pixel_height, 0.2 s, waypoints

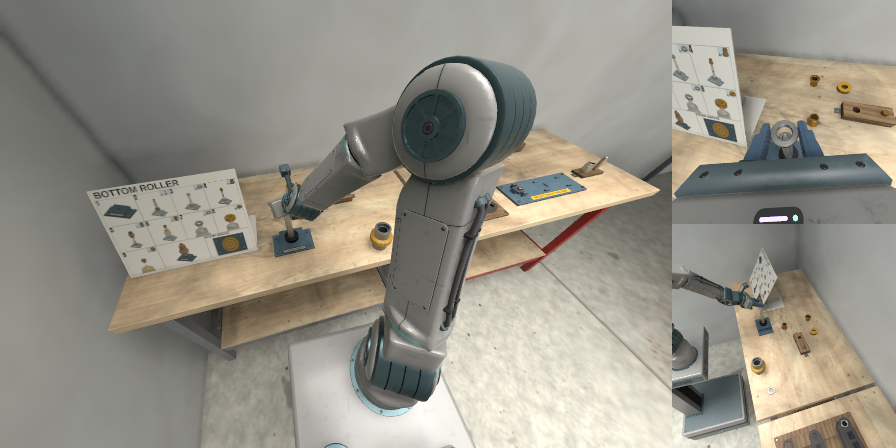R -165 490 516, -42 63 66, 84 0 54, 38. Base. Camera 700, 0 75 66, 100 0 0

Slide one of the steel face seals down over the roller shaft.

R284205199500500500490 B500500500
